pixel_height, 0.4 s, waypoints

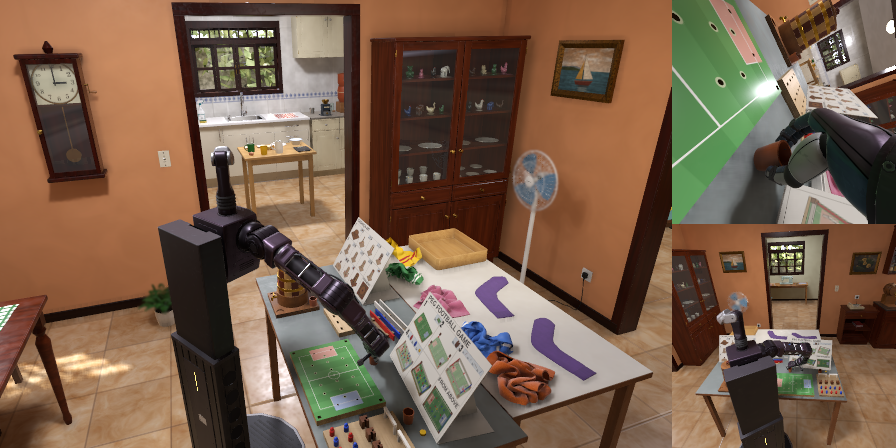R 123 1092 1355, 27 92 28, -38 -16 91, 28, tips 13 17 104, 20 57 105, 6 57 105, -8 34 53, -18 33 48. Base. Camera 1127, -1 38 93, 100 2 0

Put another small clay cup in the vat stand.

R373350058500500500485t501514497i499492498m499492498r500500498l501500497 B500500500
